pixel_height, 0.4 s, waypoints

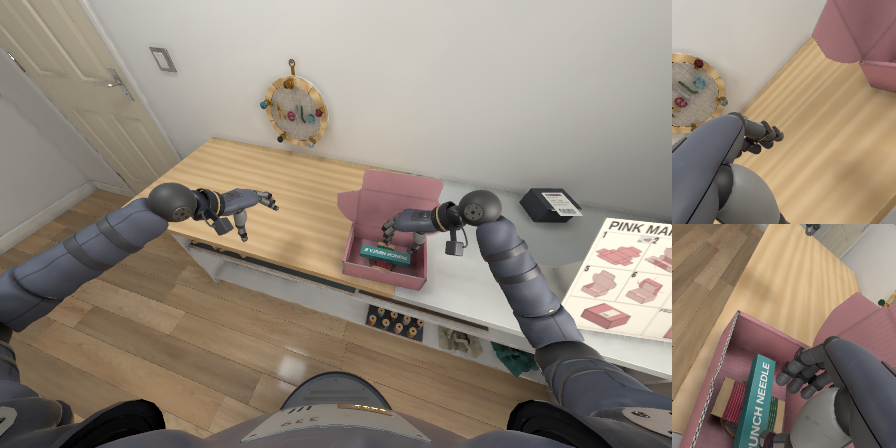R 175 508 351, -6 100 3, -88 -6 47, 46, tips 15 16 125, 21 77 126, 4 77 125, -12 78 122, -28 79 109. L -207 465 399, 11 98 14, -57 17 -81, 96, tips 15 12 123, 21 -106 124, 4 -107 125, -13 -107 121, -28 -104 102. Base. Head 0 50. Camera 632, 0 77 64, 100 0 0

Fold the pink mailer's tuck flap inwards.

R399244123500500500501t500500500i500500500m500500500r500500500l500499500 L260220168500500500500t500501500i500500500m500499500r500500500l500500500 B500500392 E501500
